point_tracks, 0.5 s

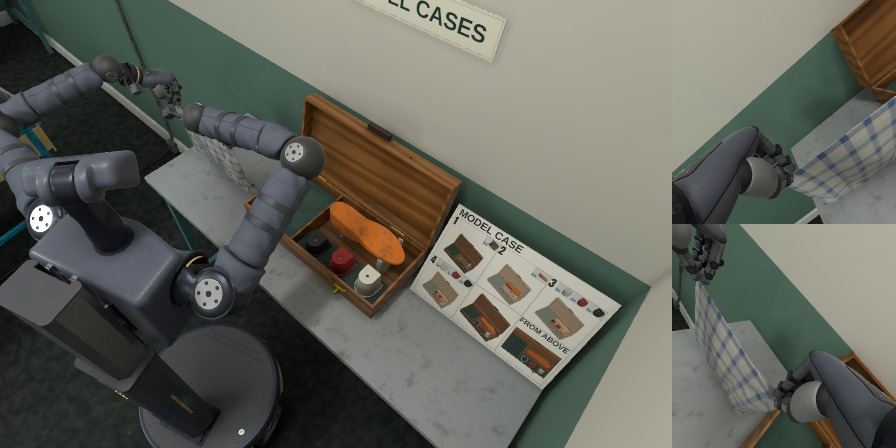R -308 -237 1233, 2 53 85, 31 -81 50, 0, tips 13 39 125, 20 49 125, 4 48 125, -12 47 122, -28 49 109. L -507 -388 1340, 14 47 87, -73 64 -23, 0, tips 13 -40 124, 23 -50 126, 4 -52 125, -13 -47 122, -27 -49 109. Base. Camera 1122, 0 -59 -81
0: (218.6, 110.4, 1.131)
1: (227.4, 144.0, 1.228)
2: (230.4, 139.1, 1.238)
3: (0.013, 0.039, 0.125)
4: (0.020, 0.049, 0.125)
5: (0.004, 0.048, 0.125)
6: (-0.012, 0.047, 0.122)
7: (-0.028, 0.049, 0.109)
10: (155.2, 70.4, 1.236)
11: (171.8, 102.1, 1.338)
12: (177.0, 98.4, 1.342)
13: (0.013, -0.040, 0.124)
14: (0.023, -0.050, 0.126)
15: (0.004, -0.052, 0.125)
16: (-0.013, -0.047, 0.122)
17: (-0.027, -0.049, 0.109)
base: (0.000, 0.000, 0.000)

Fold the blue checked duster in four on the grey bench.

0: (202.8, 135.4, 1.139)
1: (212.3, 167.5, 1.234)
2: (215.4, 162.5, 1.245)
3: (0.017, 0.059, 0.117)
4: (0.020, 0.038, 0.120)
5: (0.004, 0.043, 0.122)
7: (-0.028, 0.048, 0.109)
10: (142.7, 92.7, 1.245)
11: (157.9, 123.8, 1.345)
12: (163.3, 120.4, 1.351)
13: (0.017, -0.059, 0.117)
14: (0.020, -0.040, 0.121)
15: (0.004, -0.047, 0.123)
16: (-0.013, -0.048, 0.122)
17: (-0.027, -0.050, 0.109)
